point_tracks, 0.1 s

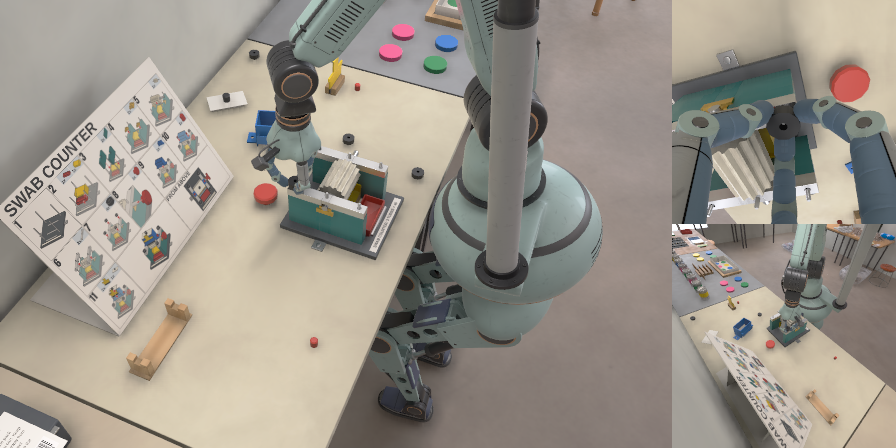R -77 -80 1225, -3 64 77, -38 -72 58, 20, tips 0 -18 146, 16 8 146, -15 9 146. Base. Camera 1013, 2 -64 -77
0: (292.7, 132.4, 1.133)
1: (297.6, 187.5, 1.214)
2: (290.2, 173.1, 1.237)
3: (0.000, -0.018, 0.146)
4: (0.016, 0.008, 0.146)
5: (-0.015, 0.009, 0.146)
base: (0.000, 0.000, 0.000)

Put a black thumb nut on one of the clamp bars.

0: (292.9, 132.3, 1.134)
1: (293.3, 184.7, 1.218)
2: (294.8, 175.0, 1.234)
3: (0.000, -0.003, 0.139)
4: (-0.004, -0.002, 0.135)
5: (0.000, -0.004, 0.136)
